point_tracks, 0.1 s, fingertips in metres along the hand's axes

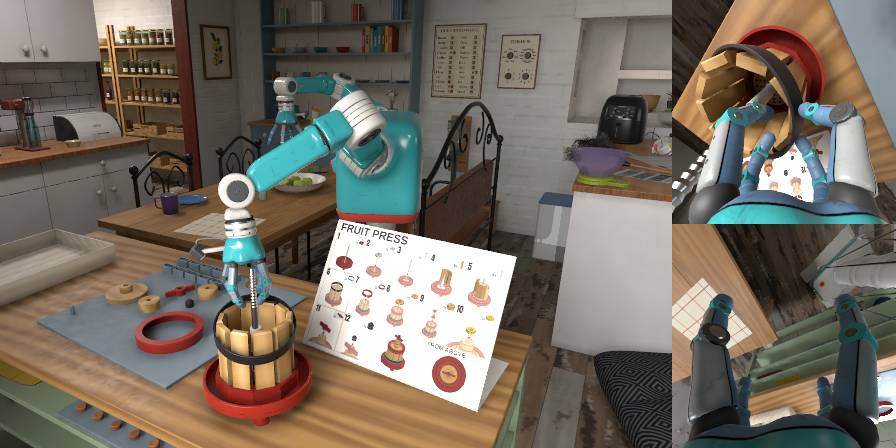R -189 -315 1955, 0 95 31, -17 31 -94, 126, tips 0 -73 123, 72 0 123, 0 72 123, -72 0 123. L -171 147 993, 9 99 13, -90 3 44, 40, tips 0 30 122, 23 0 123, 0 -23 123, -28 0 121. Base. Camera 632, 0 -95 -31
0: (285.5, 110.7, 1.917)
1: (291.2, 139.3, 2.023)
2: (281.5, 145.3, 1.887)
3 thumb: (0.000, -0.073, 0.123)
4 index: (0.072, 0.000, 0.123)
5 middle: (0.000, 0.072, 0.123)
6 ring: (-0.072, 0.000, 0.123)
10: (241.1, 237.5, 0.977)
11: (236.0, 296.6, 1.006)
12: (260.9, 297.8, 0.980)
13 thumb: (0.000, 0.030, 0.122)
14 index: (0.023, 0.000, 0.123)
15 middle: (0.000, -0.023, 0.123)
16 ring: (-0.028, 0.000, 0.121)
base: (0.000, 0.000, 0.000)

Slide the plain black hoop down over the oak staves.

10: (241.3, 240.1, 0.979)
11: (238.9, 299.1, 1.006)
12: (258.2, 300.1, 0.985)
13 thumb: (0.000, 0.023, 0.122)
14 index: (0.015, 0.000, 0.120)
15 middle: (0.000, -0.015, 0.121)
16 ring: (-0.020, 0.000, 0.121)
